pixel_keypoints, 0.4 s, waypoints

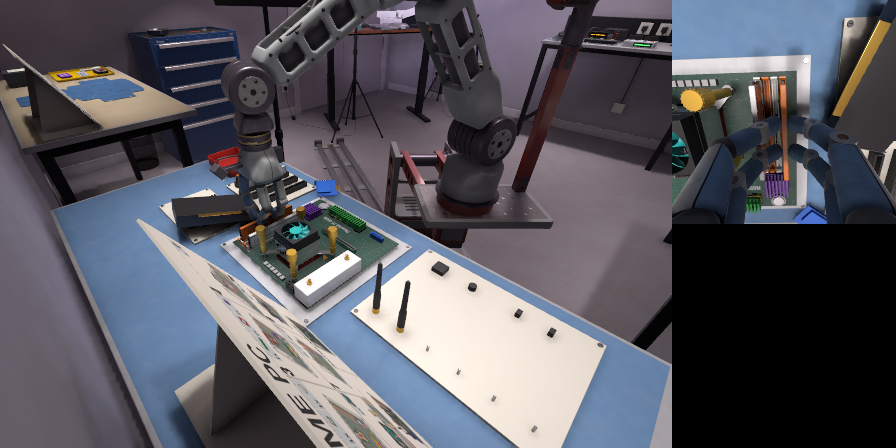R -148 -21 694, 0 82 57, -68 -42 60, 5, tips 18 -10 145, 18 11 146, -18 12 146, -18 -9 146. Base. Camera 439, -1 -81 -59

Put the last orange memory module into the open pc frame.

R421394487432480486424471491t500497502i500502501m500501500r500496500 B500500500
